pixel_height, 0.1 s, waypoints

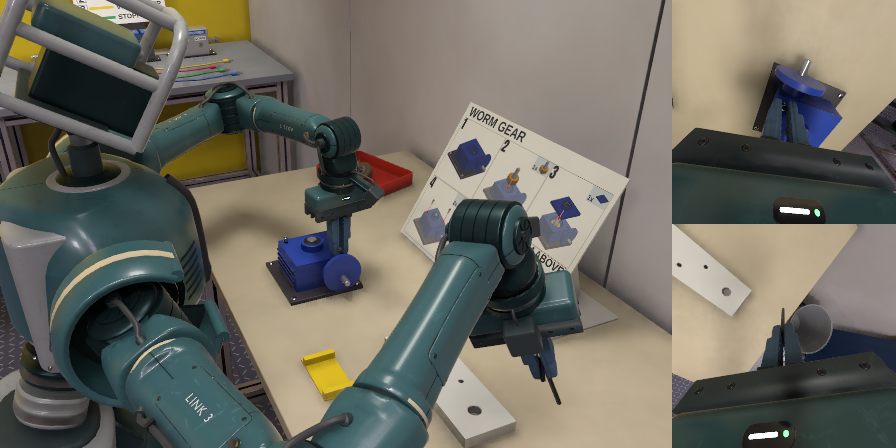R 222 482 573, 40 90 17, 90 -36 -24, 4. L -4 590 1033, -1 100 1, -85 0 -52, 8. Base. Camera 666, -1 47 88, 100 2 0

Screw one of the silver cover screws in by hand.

R542364185500500499496 L338246076499613500492 B500500500
